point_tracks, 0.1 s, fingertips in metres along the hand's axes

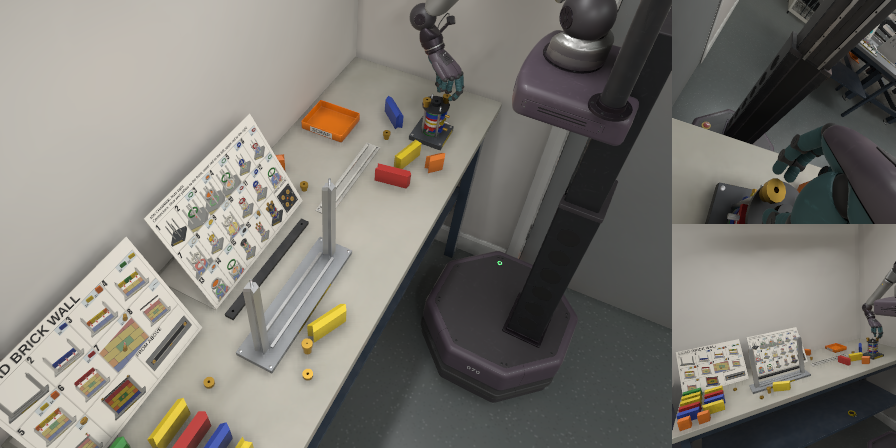R 336 -400 1790, 0 65 76, 69 55 -47, 33, tips 14 21 125, 24 70 125, 7 70 125, -10 40 66, -21 39 59. Base. Camera 1258, 0 -65 -76
0: (452.0, 57.0, 1.699)
1: (439.1, 87.2, 1.803)
2: (452.8, 95.1, 1.778)
3 thumb: (0.014, 0.021, 0.125)
4 index: (0.024, 0.070, 0.125)
5 middle: (0.007, 0.070, 0.125)
6 ring: (-0.010, 0.040, 0.066)
7 little: (-0.021, 0.039, 0.059)
base: (0.000, 0.000, 0.000)

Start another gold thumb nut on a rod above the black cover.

0: (450.5, 47.7, 1.689)
1: (436.3, 79.3, 1.790)
2: (452.7, 85.8, 1.769)
3 thumb: (0.015, 0.021, 0.124)
4 index: (0.024, 0.072, 0.125)
5 middle: (0.007, 0.073, 0.125)
6 ring: (-0.010, 0.040, 0.065)
